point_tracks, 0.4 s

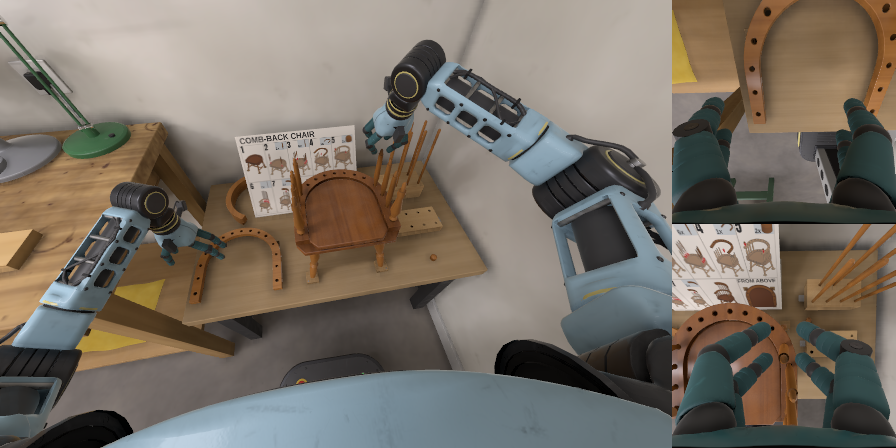R 119 -213 589, -8 18 98, 99 -14 10, 24, tips 19 -20 131, 19 20 131, -19 20 131, -19 -20 131. L -388 81 626, 0 58 81, 99 -11 8, 112, tips 19 66 131, 19 -66 131, -19 -66 131, -19 66 131. Base. Head -8 54. Camera 717, 0 -58 -81
0: (395.8, 111.8, 0.471)
1: (372.1, 142.9, 0.587)
2: (388.3, 141.2, 0.591)
3: (0.019, -0.020, 0.131)
4: (0.019, 0.020, 0.131)
5: (-0.019, 0.020, 0.131)
6: (-0.019, -0.020, 0.131)
10: (170.3, 227.8, 0.528)
11: (220.3, 249.2, 0.631)
12: (171.3, 255.0, 0.620)
13: (0.019, 0.066, 0.131)
14: (0.019, -0.066, 0.131)
15: (-0.019, -0.066, 0.131)
16: (-0.019, 0.066, 0.131)
base: (0.000, 0.000, 0.000)
head: (-0.139, 0.948)

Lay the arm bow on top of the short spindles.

0: (391.2, 89.4, 0.482)
1: (368.8, 124.3, 0.598)
2: (384.6, 122.8, 0.602)
5: (-0.019, 0.021, 0.131)
10: (170.3, 227.8, 0.528)
11: (220.3, 249.2, 0.631)
12: (171.2, 255.0, 0.620)
